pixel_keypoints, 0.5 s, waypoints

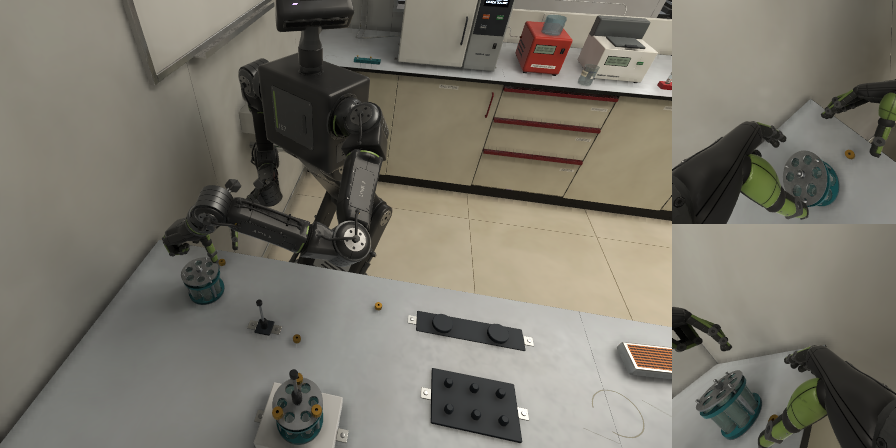R -345 51 1059, -20 89 -41, -98 -22 -1, 96, tips 15 -12 123, 21 106 124, 4 106 125, -13 107 122, -28 104 102. L -345 70 904, -4 73 69, 95 25 -21, 90, tips 15 7 124, 24 -99 126, 6 -98 125, -10 -40 66, -21 -39 60. Base. Camera 824, 1 -73 -69

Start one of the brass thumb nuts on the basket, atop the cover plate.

R392470500399532500359518500 L361463565380525558365506563t500475500i500523500m500523500r500499499l500500500 B501500500
